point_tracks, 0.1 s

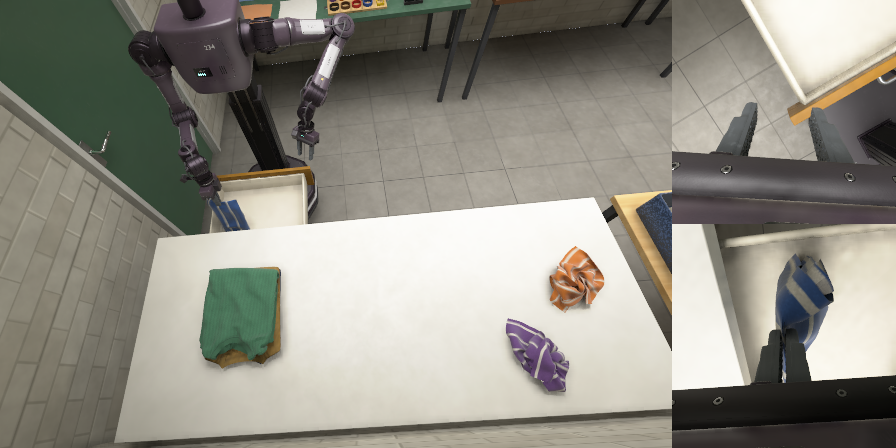R -510 -94 1371, 10 62 77, -4 -78 63, 3. L -137 -311 1421, -9 69 71, -85 -43 31, 50. Base. Camera 2014, -9 -45 -89
0: (205.8, 181.3, 1.278)
1: (216.8, 203.4, 1.364)
2: (217.8, 199.4, 1.378)
10: (305.0, 129.6, 1.336)
11: (298.2, 151.0, 1.432)
12: (310.8, 156.6, 1.410)
base: (0.000, 0.000, 0.000)

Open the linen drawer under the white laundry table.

0: (205.8, 181.4, 1.278)
1: (216.8, 203.2, 1.364)
2: (217.8, 199.7, 1.377)
10: (305.0, 129.7, 1.336)
11: (298.2, 151.1, 1.432)
12: (310.9, 156.7, 1.410)
